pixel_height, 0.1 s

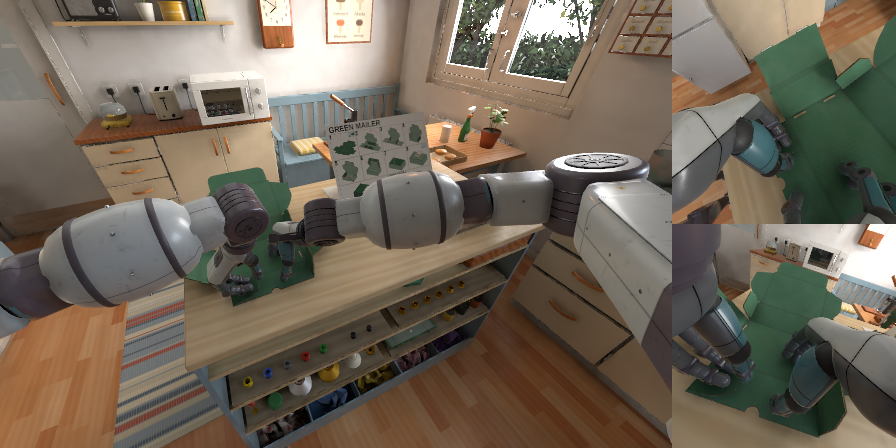R -154 525 508, -29 95 -7, -40 -6 91, 73, tips 21 12 153, 30 105 155, 5 105 154. L -214 518 445, 30 90 32, 85 -40 33, 12, tips 21 -40 153, 30 -74 154, 6 -72 152. Base. Head -19 38. Camera 550, 0 61 79, 100 0 0

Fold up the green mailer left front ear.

R279267005499501501516t501488500i500500500m499507502 L253284028500500499504t500500500i500498500m499495503 B500500500 E500500
